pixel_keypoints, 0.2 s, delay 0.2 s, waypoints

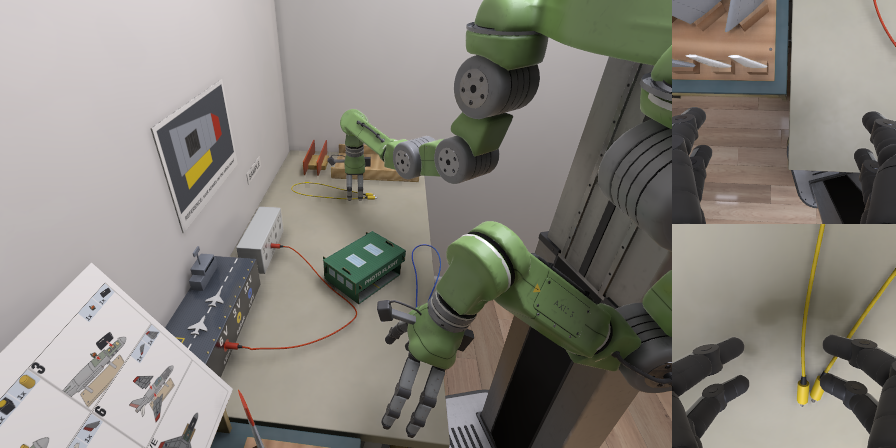R 66 -110 1377, 3 82 57, 3 -57 82, 62, tips 18 -39 140, 18 39 140, -18 39 140, -18 -39 140. L 101 239 608, -32 78 54, 14 -52 84, 126, tips 18 74 147, 18 -74 147, -18 -74 147, -18 74 147. Base. Camera 732, -3 -82 -57

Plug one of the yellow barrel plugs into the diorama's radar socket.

R519410502519463505519447499t500501500i500500500m500500500r500500500 L599656499563674500563796500 B499500500
